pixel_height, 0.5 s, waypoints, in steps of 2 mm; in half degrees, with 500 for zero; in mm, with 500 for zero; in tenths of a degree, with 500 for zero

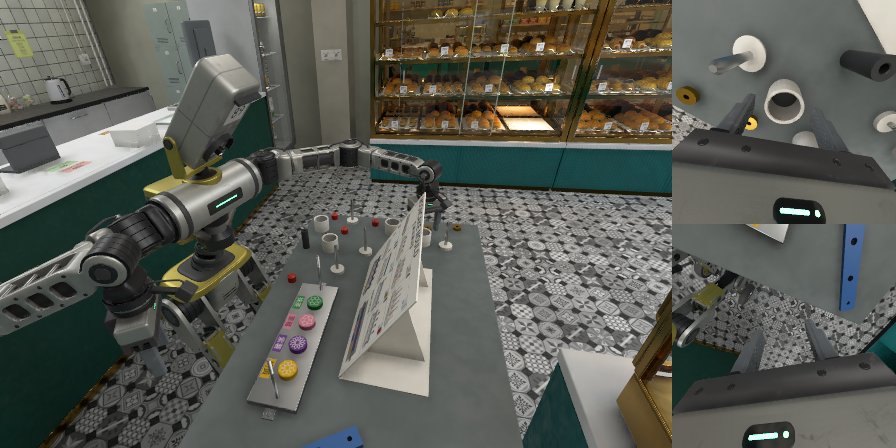R -339 487 388, 0 100 0, 36 0 -93, 57. L 262 622 959, 0 100 0, -97 0 -25, 77. Base. Camera 1529, -3 52 85, 100 6 0

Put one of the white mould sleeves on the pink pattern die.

R159352521 L423234442500500500500 B500500500
